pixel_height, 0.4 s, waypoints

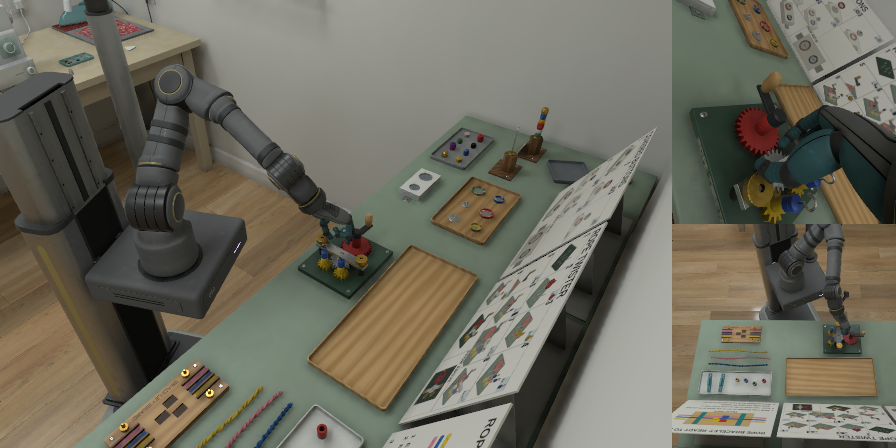R 6 762 844, 0 100 0, 99 0 -14, 16, tips 24 21 103, 13 63 105, 6 37 62. Base. Camera 826, 0 65 76, 100 0 0

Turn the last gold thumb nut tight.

R326239065500500500502t485497500i500500500m500500500 B500500500
